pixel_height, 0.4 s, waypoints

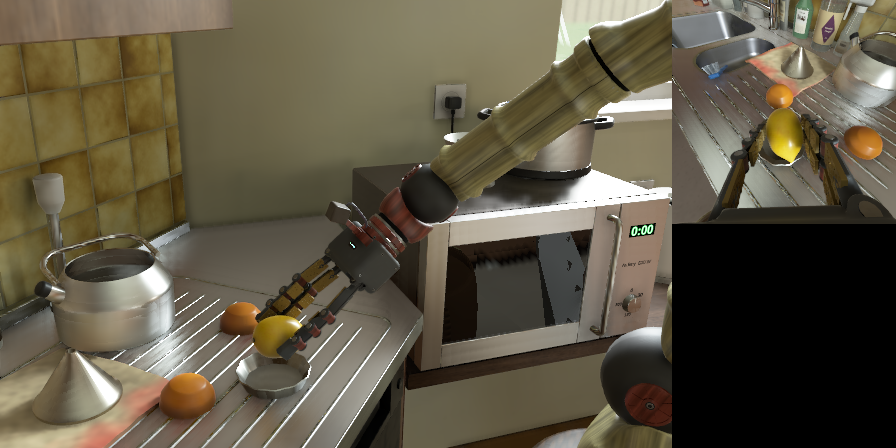R -72 429 762, -73 64 -24, -40 -11 91, 56. Camera 505, 0 34 94, 100 0 0

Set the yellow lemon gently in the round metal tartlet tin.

R280336068500500500498
